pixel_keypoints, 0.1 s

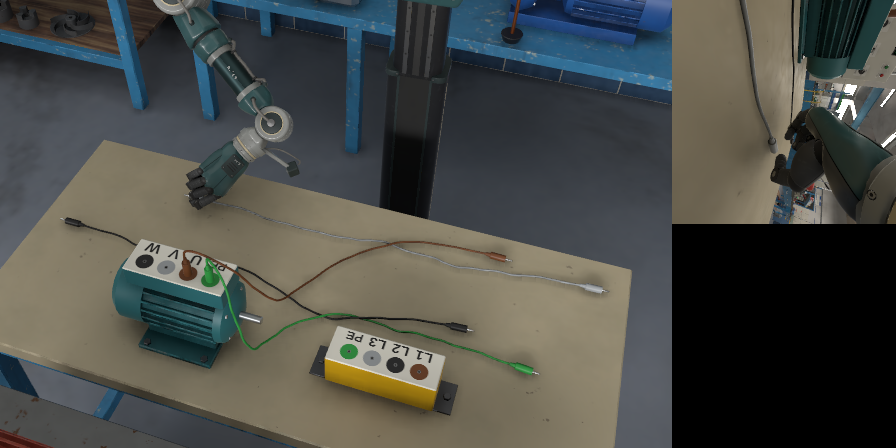R -291 -67 1586, -76 24 60, -28 71 -64, 14, tips 18 27 107, 18 68 107, 6 43 74, -10 40 66, -22 39 60. Base. Camera 1163, 0 -67 -75

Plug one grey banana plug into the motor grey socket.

R399434508364448509356468506t500501500i500499500m500500499r500500500l500500500
